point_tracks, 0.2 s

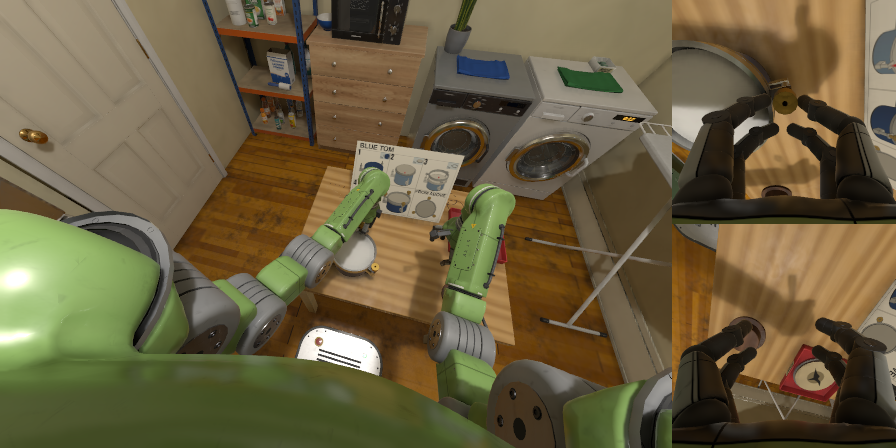R 348 83 726, 0 51 86, -16 -85 50, 70, tips 18 -43 146, 18 43 147, -18 43 147, -18 -43 146. L 111 7 875, 0 51 86, 53 -73 43, 28, tips 18 22 147, 18 -22 147, -18 -13 144, -18 11 144. Base. Camera 1627, 0 -51 -86
0: (460.0, 230.8, 0.623)
1: (448.0, 261.5, 0.703)
2: (436.8, 236.4, 0.749)
3: (0.018, -0.043, 0.146)
4: (0.018, 0.043, 0.147)
5: (-0.018, 0.043, 0.147)
6: (-0.018, -0.043, 0.146)
10: (367.2, 207.2, 0.772)
11: (366.4, 220.4, 0.885)
12: (360.5, 229.4, 0.864)
13: (0.018, 0.022, 0.147)
14: (0.018, -0.022, 0.147)
15: (-0.018, -0.013, 0.144)
16: (-0.018, 0.011, 0.144)
base: (0.000, 0.000, 0.000)

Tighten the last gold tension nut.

0: (459.9, 230.7, 0.623)
1: (448.0, 261.5, 0.703)
2: (436.8, 236.4, 0.749)
3: (0.018, -0.044, 0.146)
4: (0.018, 0.044, 0.146)
6: (-0.018, -0.042, 0.147)
10: (367.7, 205.6, 0.776)
11: (364.5, 217.3, 0.893)
12: (363.6, 229.3, 0.865)
13: (0.018, 0.026, 0.147)
14: (0.018, -0.026, 0.147)
15: (-0.018, -0.023, 0.146)
16: (-0.018, 0.023, 0.146)
